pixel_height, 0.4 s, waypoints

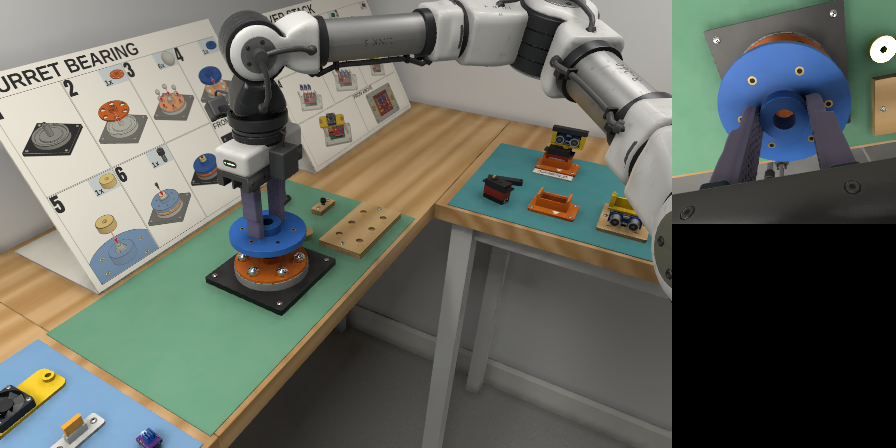R -92 366 587, -1 100 1, 51 -1 86, 35. Base. Camera 453, 0 53 85, 100 0 0

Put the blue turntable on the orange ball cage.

R266222083500500500465 B500500500
